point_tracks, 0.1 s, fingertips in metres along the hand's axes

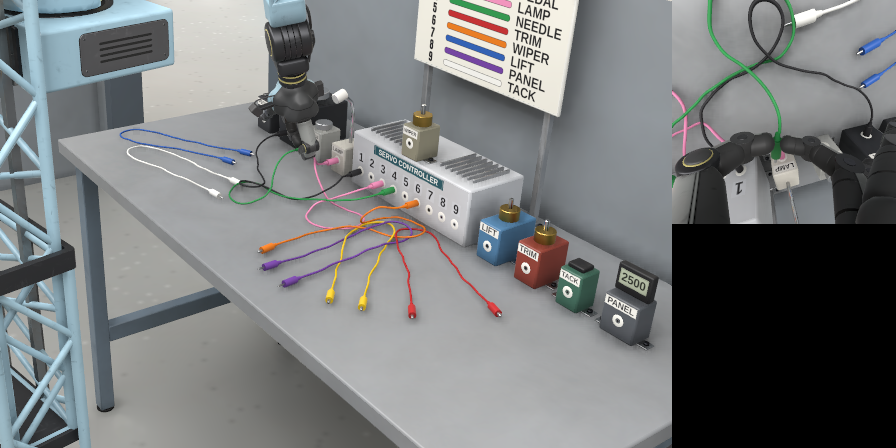R -79 -169 2057, 5 72 69, -42 -61 67, 6, tips 0 -24 159, 30 127 155, 0 5 159, -30 119 162. Camera 866, 4 -89 -45
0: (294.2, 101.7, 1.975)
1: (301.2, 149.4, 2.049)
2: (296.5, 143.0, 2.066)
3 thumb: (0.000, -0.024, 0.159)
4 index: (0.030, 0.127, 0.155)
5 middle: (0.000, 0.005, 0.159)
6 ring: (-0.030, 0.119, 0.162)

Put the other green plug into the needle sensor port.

0: (279.9, 102.0, 2.019)
1: (283.6, 146.7, 2.099)
2: (279.3, 141.7, 2.110)
3 thumb: (0.000, -0.015, 0.156)
5 middle: (0.000, -0.015, 0.143)
6 ring: (-0.030, 0.123, 0.158)
